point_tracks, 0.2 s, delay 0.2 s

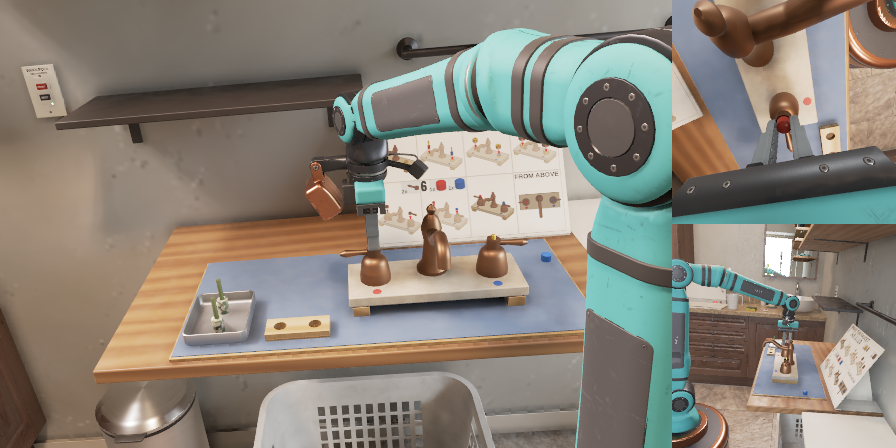R 65 28 1016, 9 90 44, -1 44 -90, 18. Camera 1364, -9 -90 -44
0: (367.4, 175.2, 0.964)
1: (371.4, 233.7, 1.033)
2: (372.5, 243.7, 0.999)

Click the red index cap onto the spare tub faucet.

0: (367.8, 173.5, 0.963)
1: (371.0, 230.2, 1.040)
2: (372.6, 244.7, 0.989)
